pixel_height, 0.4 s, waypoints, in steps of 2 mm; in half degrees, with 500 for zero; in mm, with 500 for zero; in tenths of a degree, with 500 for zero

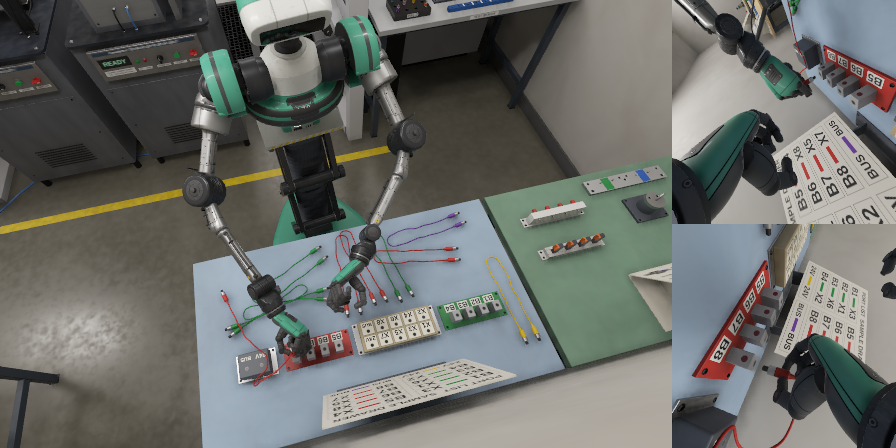R -153 1077 145, -10 47 -88, 99 0 -11, 3, tips 18 33 106, 18 58 109, 7 45 63, -10 43 56, -22 42 51. L 11 967 246, 23 17 -96, 97 -1 23, 14, tips 17 -27 106, 17 -68 107, 6 -43 74, -10 -40 66, -22 -39 60. Base. Camera 2021, -3 88 47, 100 3 0

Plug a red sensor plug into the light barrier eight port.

R292358472500500500497t500506497i501492496r500500500l501499501 L350311527500500500501t500500500i500500500m500500500r500500500l500500500
